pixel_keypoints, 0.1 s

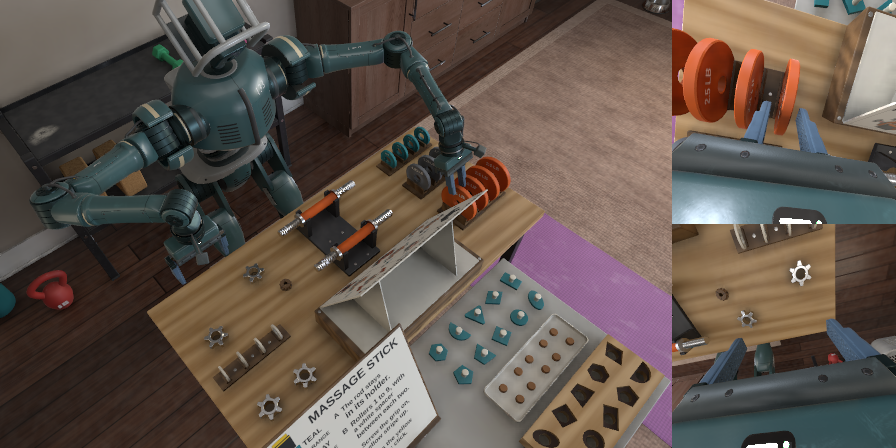R -313 93 1160, 1 60 80, -74 54 -40, 110. L 356 -111 1447, 26 77 59, -74 55 -39, 36. Base. Camera 1216, -3 -61 -79

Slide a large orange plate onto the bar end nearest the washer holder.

R355513500 L614399507613457507625442507 B500500500
